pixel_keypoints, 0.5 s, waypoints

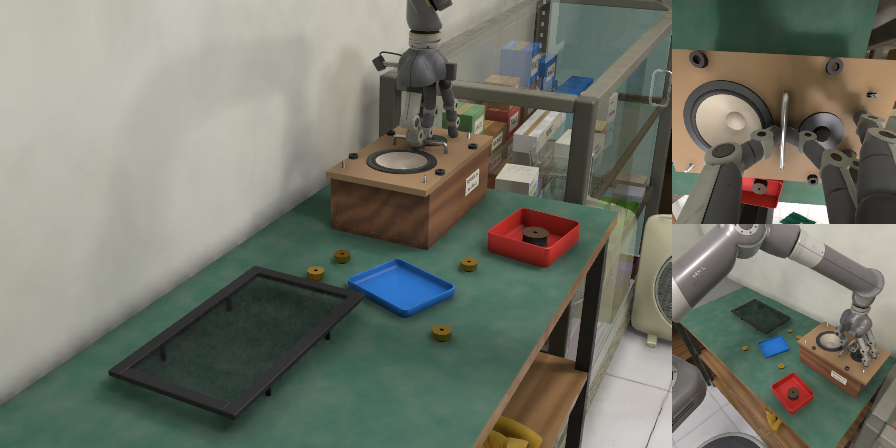R 163 -167 1678, -1 93 37, 49 -32 81, 0, tips 0 -14 175, 30 99 175, 0 8 177, -30 95 176. Base. Camera 683, -1 -91 -41

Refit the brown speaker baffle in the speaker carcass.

R586276499580370497586366501t500492500i500503498m500508501r500504498 B500500500
